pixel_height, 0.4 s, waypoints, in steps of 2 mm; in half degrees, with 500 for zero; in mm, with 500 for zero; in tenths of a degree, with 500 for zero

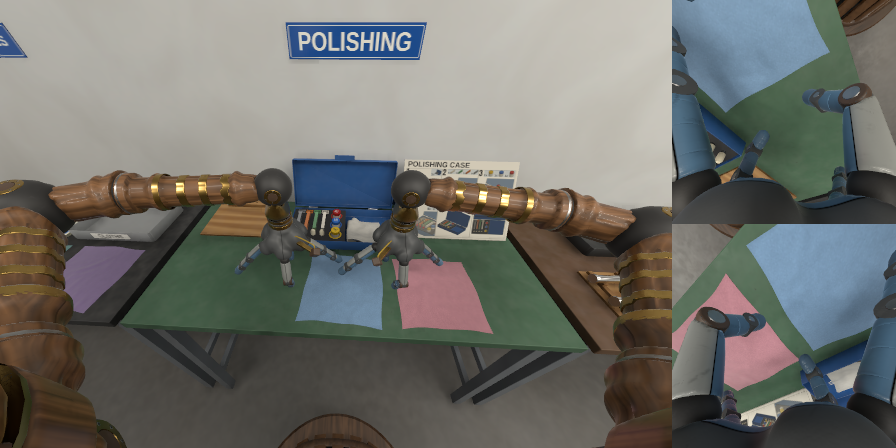R 163 546 410, 1 100 0, -10 0 99, 77, tips 0 -48 179, 146 0 158, 0 49 179, -146 0 158. L -136 545 416, 0 100 0, 15 0 -99, 77, tips 0 49 179, 146 0 158, 0 -48 179, -146 0 158. Base. Camera 1492, 0 66 75, 100 0 0

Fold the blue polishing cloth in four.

R377277454500500501501t500500500i500500500m500500500r499500500 L309270457500505499499t500500500i500500500m500500500r499500499 B500500500
